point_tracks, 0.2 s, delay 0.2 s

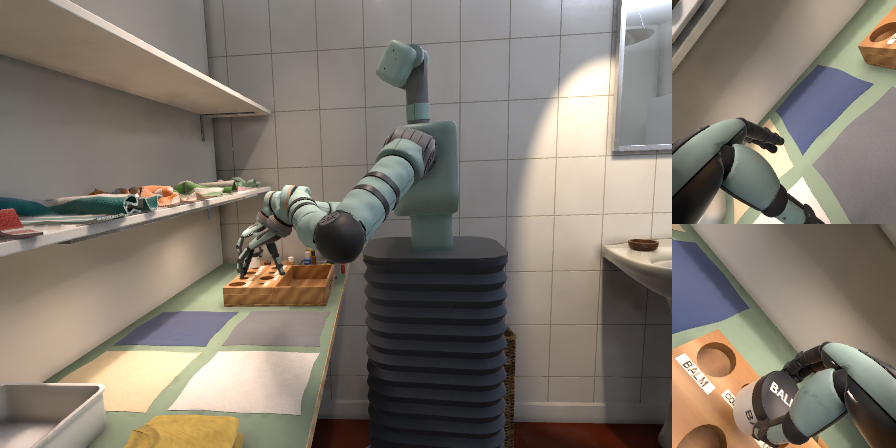R -294 105 1436, 4 99 14, -100 4 1, 47, tips 12 9 105, 18 69 105, 3 69 106. L -185 121 1046, 4 99 13, 100 -3 -10, 81, tips 13 10 103, 18 -89 104, 3 -90 105. Base. Camera 438, -4 -99 -14
0: (247.9, 219.1, 1.420)
1: (260.0, 253.1, 1.436)
2: (240.5, 253.8, 1.437)
3: (0.012, 0.009, 0.105)
4: (0.018, 0.069, 0.105)
5: (0.003, 0.069, 0.106)
10: (258.4, 224.0, 1.029)
11: (281.1, 270.8, 1.041)
12: (242.1, 271.4, 1.050)
13: (0.013, 0.010, 0.103)
14: (0.018, -0.089, 0.104)
15: (0.003, -0.090, 0.105)
base: (0.000, 0.000, 0.000)

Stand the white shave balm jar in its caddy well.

0: (235.4, 225.3, 1.359)
1: (245.9, 260.8, 1.375)
2: (230.1, 261.5, 1.375)
3: (0.012, 0.026, 0.103)
4: (0.017, 0.060, 0.105)
5: (0.003, 0.061, 0.104)
10: (258.5, 224.0, 1.029)
11: (281.1, 270.8, 1.040)
12: (242.1, 271.4, 1.050)
